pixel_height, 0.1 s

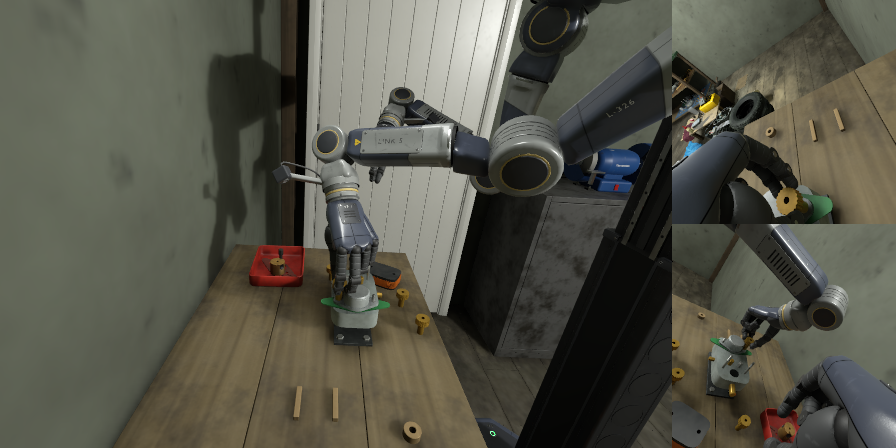R 109 203 780, -15 95 -27, -45 -31 -84, 10, tips 15 29 125, 15 65 125, 6 43 74, -10 40 66, -21 39 59. L 26 315 486, 0 100 0, -30 0 95, 18, tips 16 -31 124, 24 -64 126, 6 -64 125, -10 -41 64, -21 -40 58. Base. Camera 430, 2 39 92, 100 -6 0

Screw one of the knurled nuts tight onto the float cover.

R374176227500500500499t500499500i500500500m500500500r500500500l500499499 L339280115500551500485t501484495i498510497m500507497r500500497l501500498 B500500500
